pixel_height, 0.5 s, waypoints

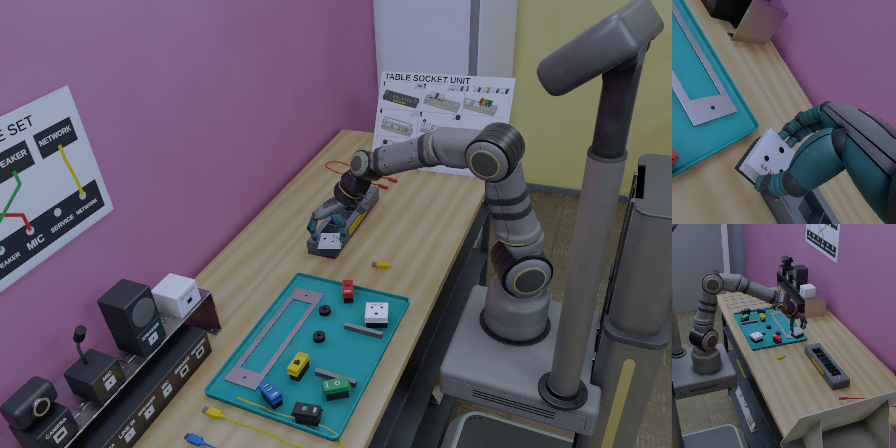R -94 792 1122, 0 100 -1, -99 0 12, 44, tips 12 9 104, 18 66 105, 4 66 105. Base. Camera 900, -5 56 83, 100 10 0

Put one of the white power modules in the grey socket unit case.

R327212101501535500485t501517498i500489498m500493498 B500500500
